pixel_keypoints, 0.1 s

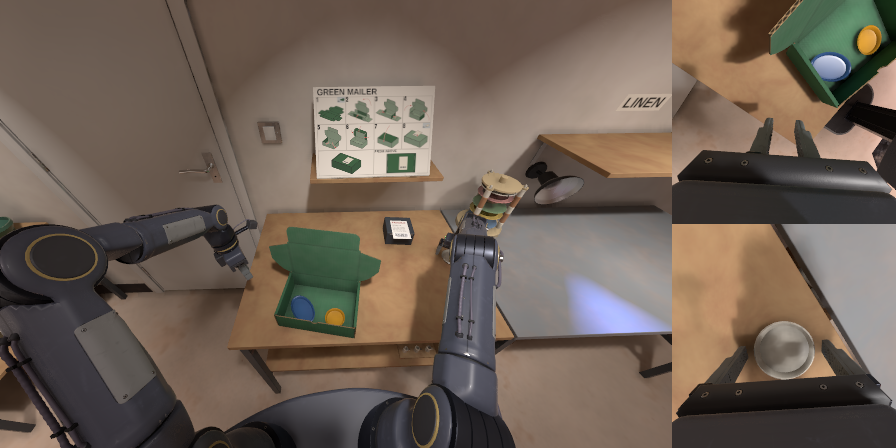R 495 140 957, 8 62 78, 88 32 -34, 107. L -286 153 717, 18 75 64, 58 45 -68, 30. Base. Camera 767, 0 -74 -68

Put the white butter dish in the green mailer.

R624524500603541495626553505 L392532500
